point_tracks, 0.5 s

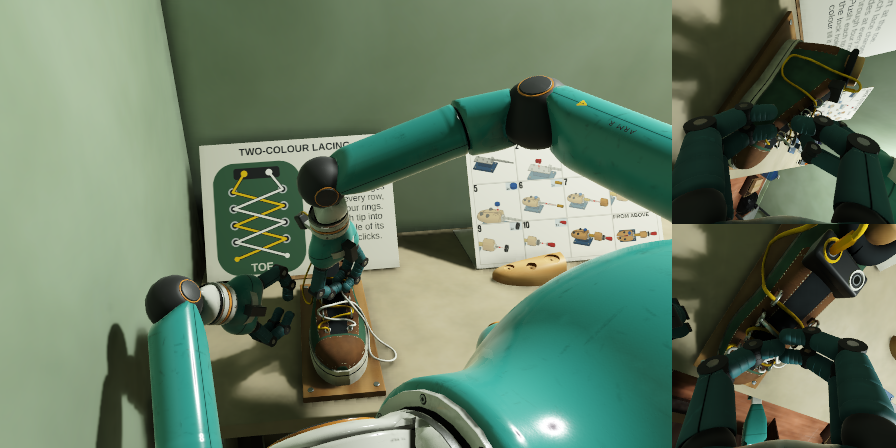R 8 109 915, 11 71 69, 69 -56 46, 0, tips 0 -8 130, 12 4 131, -12 2 131. L -77 134 891, 57 14 81, 23 -97 0, 13, tips 0 16 130, 12 -15 131, -12 -14 131. Base. Camera 613, -5 -90 -44
0: (331.3, 238.0, 0.832)
1: (335.7, 290.7, 0.910)
2: (343.8, 283.5, 0.919)
3: (0.000, -0.008, 0.130)
4: (0.012, 0.004, 0.131)
5: (-0.012, 0.002, 0.131)
10: (236.2, 303.1, 0.794)
11: (290.5, 294.6, 0.891)
12: (285.9, 314.0, 0.891)
13: (0.000, 0.016, 0.130)
14: (0.012, -0.015, 0.131)
15: (-0.012, -0.014, 0.131)
base: (0.000, 0.000, 0.000)

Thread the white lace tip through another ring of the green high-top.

0: (321.8, 239.3, 0.833)
1: (327.0, 291.9, 0.911)
2: (335.1, 284.6, 0.920)
3: (0.000, -0.006, 0.128)
4: (0.012, 0.002, 0.129)
5: (-0.012, 0.000, 0.129)
10: (242.9, 285.2, 0.847)
11: (301.6, 282.8, 0.931)
12: (295.9, 301.0, 0.933)
13: (0.000, 0.015, 0.130)
14: (0.012, -0.015, 0.130)
15: (-0.012, -0.015, 0.130)
